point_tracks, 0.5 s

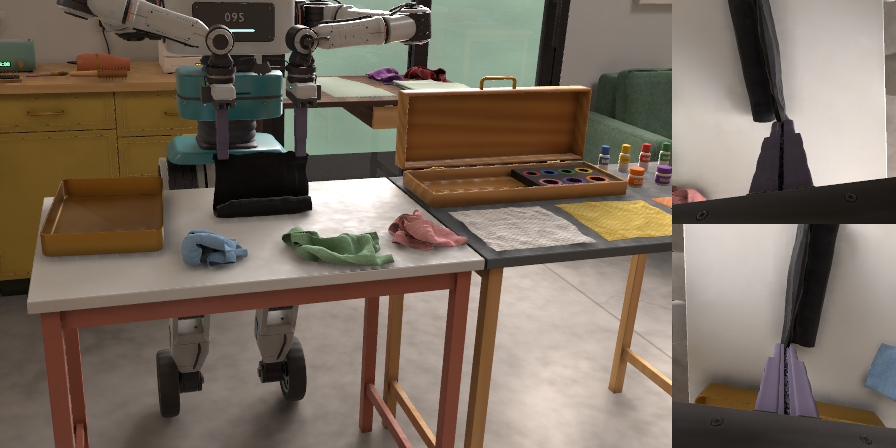R -263 -164 1795, -2 94 35, 26 35 -90, 2. L -85 -175 1842, -3 94 35, -25 -34 90, 2. Base. Camera 618, 3 -94 -35
0: (220.3, 101.1, 1.753)
1: (221.1, 151.1, 1.805)
2: (222.3, 153.6, 1.785)
10: (299.9, 99.5, 1.801)
11: (298.3, 148.3, 1.852)
12: (300.2, 150.6, 1.832)
base: (0.000, 0.000, 0.000)

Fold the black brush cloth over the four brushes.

0: (222.0, 102.5, 1.718)
1: (222.7, 153.6, 1.769)
2: (223.8, 155.9, 1.751)
10: (303.1, 100.5, 1.766)
11: (301.5, 150.3, 1.817)
12: (303.4, 152.5, 1.799)
